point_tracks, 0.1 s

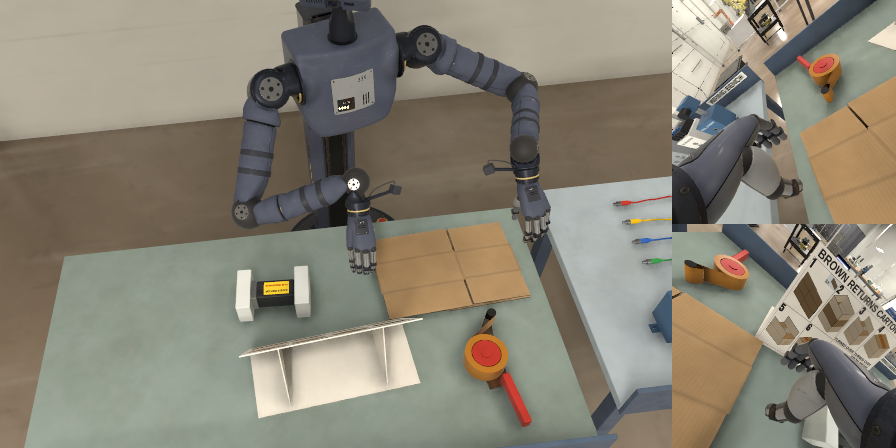R 86 90 1656, 5 61 79, 11 78 -62, 64, tips 15 7 125, 21 85 126, 4 86 125, -12 88 121, -28 90 109. L 503 8 1653, 4 62 79, -25 -76 60, 64, tips 15 -7 125, 21 -87 126, 4 -87 125, -12 -88 122, -27 -89 109. Base. Camera 2273, -4 -62 -79
0: (366.5, 229.5, 1.562)
1: (364.6, 243.9, 1.682)
2: (368.9, 269.0, 1.630)
3: (0.015, 0.007, 0.125)
4: (0.021, 0.085, 0.126)
5: (0.004, 0.086, 0.125)
6: (-0.012, 0.088, 0.121)
7: (-0.028, 0.090, 0.109)
10: (529.7, 197.4, 1.559)
11: (513.7, 214.5, 1.679)
12: (527.3, 238.1, 1.628)
13: (0.015, -0.007, 0.125)
14: (0.021, -0.087, 0.126)
15: (0.004, -0.087, 0.125)
16: (-0.012, -0.088, 0.122)
17: (-0.027, -0.089, 0.109)
base: (0.000, 0.000, 0.000)

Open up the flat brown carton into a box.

0: (366.3, 232.1, 1.571)
1: (364.4, 246.1, 1.691)
2: (368.7, 271.3, 1.640)
3: (0.015, 0.006, 0.124)
4: (0.021, 0.087, 0.126)
5: (0.004, 0.087, 0.125)
6: (-0.012, 0.087, 0.121)
10: (538.2, 201.0, 1.594)
11: (521.9, 217.3, 1.714)
12: (535.4, 240.7, 1.663)
15: (0.004, -0.086, 0.125)
16: (-0.012, -0.087, 0.122)
